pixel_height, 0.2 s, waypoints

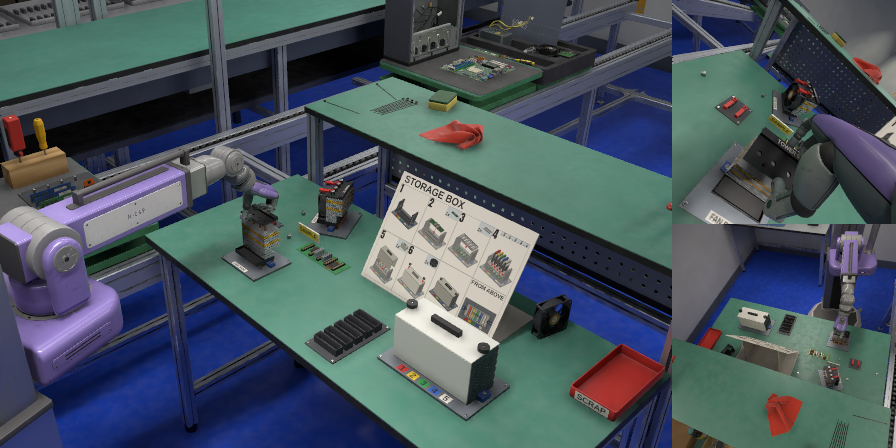R -204 1028 1739, -5 100 -3, 74 5 67, 21, tips 16 18 106, 16 79 105, 6 29 78, -8 30 69, -17 31 61. Base. Camera 1165, 0 52 86, 100 0 0

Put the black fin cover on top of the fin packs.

R258217134500501500498t500501500i500498499m500500500r500500499l501500501
